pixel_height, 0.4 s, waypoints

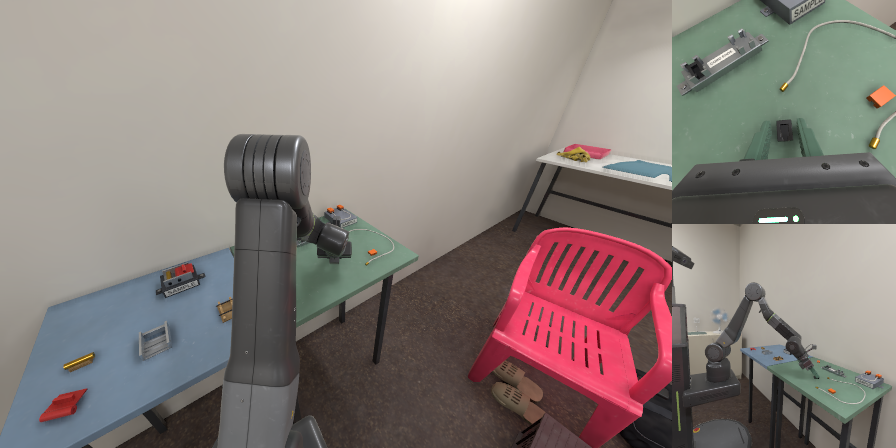R -6 567 714, -1 76 65, 100 0 1, 34. Base. Camera 591, 0 52 86, 100 0 0

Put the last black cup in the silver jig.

R334255021500500500483
